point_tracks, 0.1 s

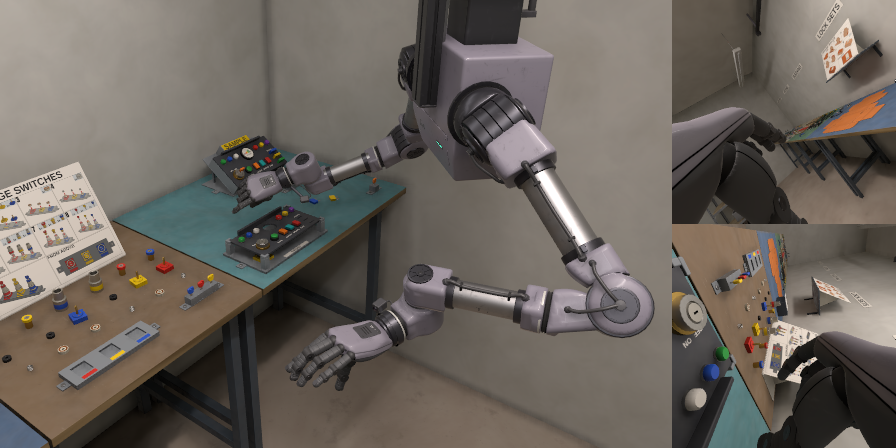R -274 -53 1807, -66 43 61, -62 15 -77, 40, tips 15 8 124, 24 84 125, 5 43 74, -11 40 66, -27 37 60. L -31 267 1058, -57 82 10, 66 38 65, 96, tips 15 12 123, 26 -105 124, 5 -106 125, -16 -106 122, -40 -102 103. Base. Camera 981, 1 -87 -49
0: (266.9, 186.6, 1.733)
1: (250.2, 204.0, 1.830)
2: (235.4, 206.6, 1.783)
3: (0.015, 0.008, 0.124)
4: (0.024, 0.084, 0.125)
5: (0.005, 0.043, 0.074)
6: (-0.011, 0.040, 0.066)
7: (-0.027, 0.037, 0.060)
10: (356.5, 321.4, 1.046)
11: (339.0, 383.5, 1.096)
12: (293.6, 369.0, 1.021)
13: (0.015, 0.012, 0.123)
14: (0.026, -0.105, 0.124)
15: (0.005, -0.106, 0.125)
16: (-0.016, -0.106, 0.122)
17: (-0.040, -0.102, 0.103)
base: (0.000, 0.000, 0.000)

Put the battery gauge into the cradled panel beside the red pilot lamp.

0: (269.0, 188.1, 1.734)
1: (249.7, 203.4, 1.829)
2: (236.7, 208.4, 1.780)
6: (-0.011, 0.040, 0.065)
7: (-0.027, 0.037, 0.059)
10: (356.6, 321.4, 1.046)
11: (339.1, 383.5, 1.096)
12: (293.7, 369.0, 1.021)
